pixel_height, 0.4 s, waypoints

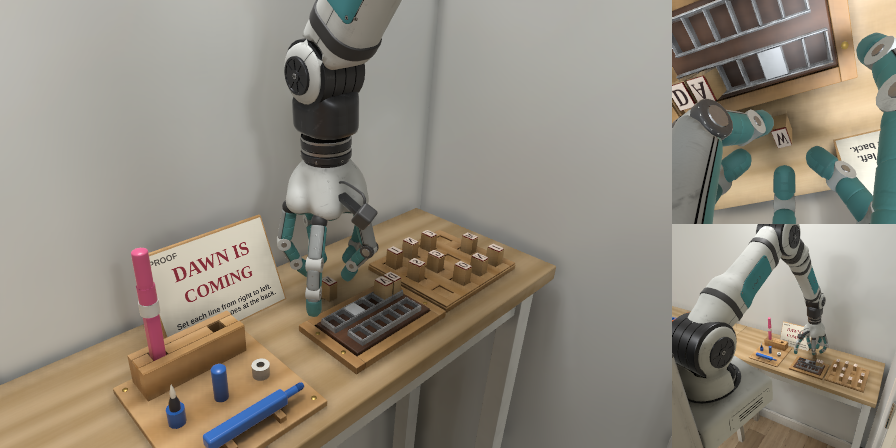R -6 362 598, 2 100 3, -87 0 48, 37, tips 0 -27 147, 83 -27 146, 16 21 146, -15 22 147, -33 -11 147. Base. Camera 420, 0 45 89, 100 -1 0

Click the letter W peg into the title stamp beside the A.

R329270050496498503498t500500500i495502500m500501500r500500500l506502500 B500500500
